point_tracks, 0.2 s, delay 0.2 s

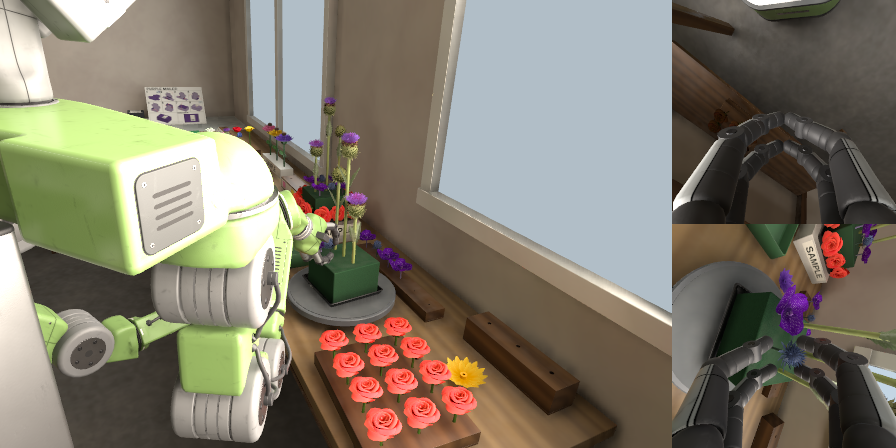R -25 58 1095, 35 32 88, 35 -92 20, 25, tips 19 -19 146, 18 22 147, -18 19 146, -18 -17 147. L -237 401 1128, 19 88 43, -88 -4 47, 0, tips 18 7 146, 18 -6 146, -18 -7 146, -18 6 146. Base. Camera 1530, 4 -92 -40
0: (305.7, 231.3, 0.989)
1: (321.9, 253.9, 1.090)
2: (328.2, 237.4, 1.099)
3: (0.019, -0.019, 0.146)
4: (0.018, 0.022, 0.147)
5: (-0.018, 0.019, 0.146)
6: (-0.018, -0.017, 0.147)
10: (231.5, 340.9, 1.077)
11: (241.7, 375.2, 1.133)
12: (247.7, 376.8, 1.124)
13: (0.018, 0.007, 0.146)
14: (0.018, -0.006, 0.146)
15: (-0.018, -0.007, 0.146)
16: (-0.018, 0.006, 0.146)
base: (0.000, 0.000, 0.000)

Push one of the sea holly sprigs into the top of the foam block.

0: (306.4, 226.5, 0.986)
1: (319.5, 257.1, 1.080)
2: (329.4, 233.8, 1.098)
3: (0.018, -0.030, 0.147)
4: (0.018, 0.032, 0.147)
5: (-0.018, 0.030, 0.146)
6: (-0.018, -0.030, 0.147)
10: (231.6, 340.9, 1.077)
11: (241.7, 375.2, 1.133)
12: (247.7, 376.8, 1.124)
13: (0.018, 0.005, 0.145)
14: (0.018, -0.003, 0.145)
15: (-0.018, -0.003, 0.144)
16: (-0.018, 0.003, 0.144)
